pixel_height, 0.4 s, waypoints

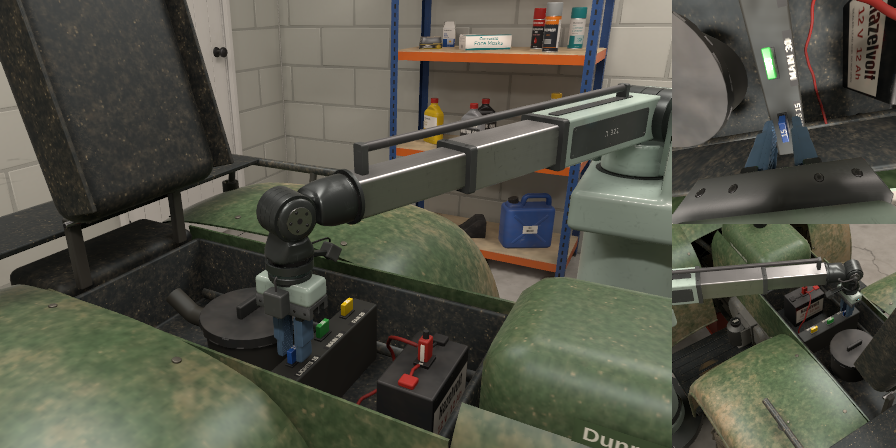R -74 483 716, 0 100 0, 86 0 -52, 24. Camera 625, -1 37 93, 100 2 0

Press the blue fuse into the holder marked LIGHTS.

R293338159500500500540
